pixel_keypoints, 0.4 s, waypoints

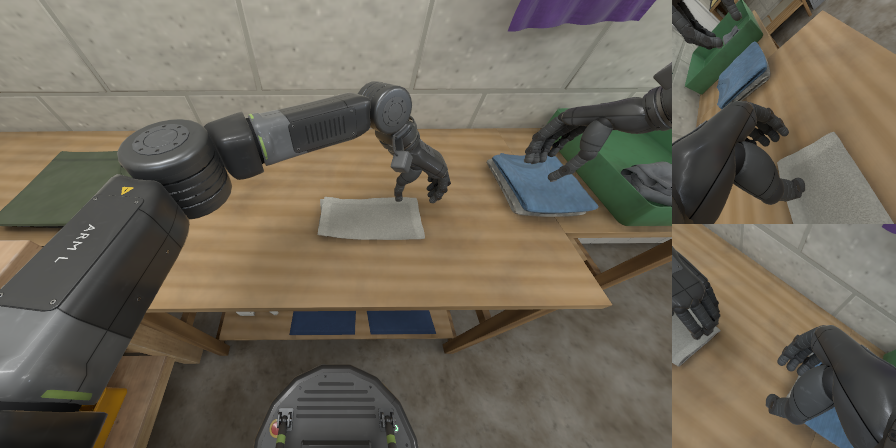R 386 -109 458, -23 68 70, -20 -74 65, 40, tips 15 19 124, 21 74 125, 4 75 125, -13 75 122, -28 77 109. L 177 -61 545, -1 59 81, -100 2 -2, 58, tips 15 -10 124, 21 -83 125, 4 -84 125, -13 -84 122, -28 -86 109. Base. Head 0 46. Camera 1270, 0 -59 -81

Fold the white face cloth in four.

R770310497719426494693395502t500500500i500500500m500500500r500500500l500501500 L604397511568462508600462510t500500500i500500500m500500500r500501500l500500500 B500500500 E499500
